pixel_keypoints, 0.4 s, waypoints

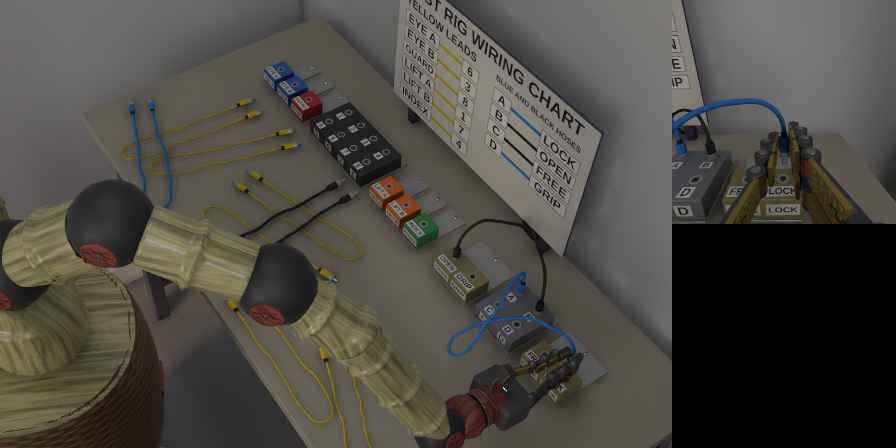R 393 234 1604, 83 -33 45, 55 63 -55, 13. Base. Camera 1502, 1 -63 -78

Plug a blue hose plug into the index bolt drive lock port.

R674751508722703506730715510 B500500500
